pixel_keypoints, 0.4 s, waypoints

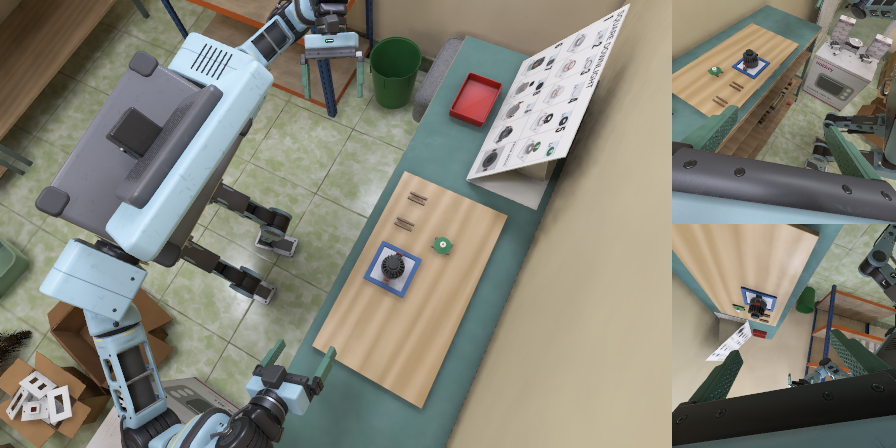R -62 251 801, 40 -51 76, -88 1 48, 110. L -6 -298 915, 3 94 33, -98 -4 20, 110. Base. Camera 1025, -10 -31 -95

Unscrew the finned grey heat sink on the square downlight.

B504507509
